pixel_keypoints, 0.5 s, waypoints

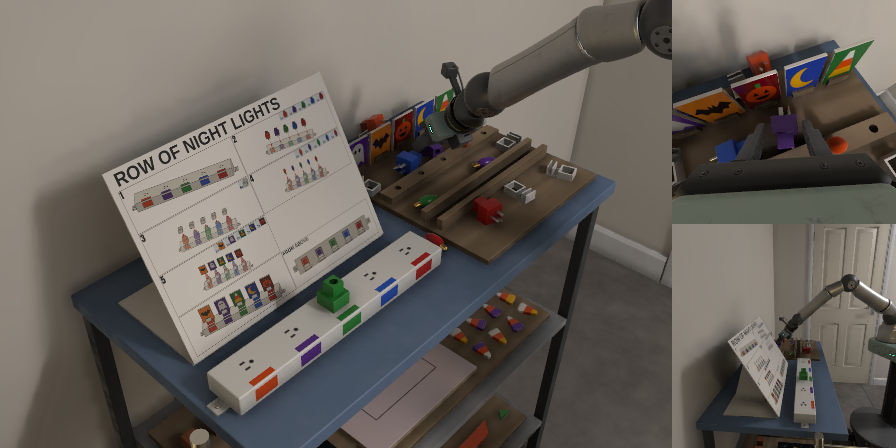R 188 -163 1533, -31 26 91, 87 -31 39, 52. Base. Camera 1703, 0 -80 -61

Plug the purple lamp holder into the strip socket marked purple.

R622337497585377500604368494
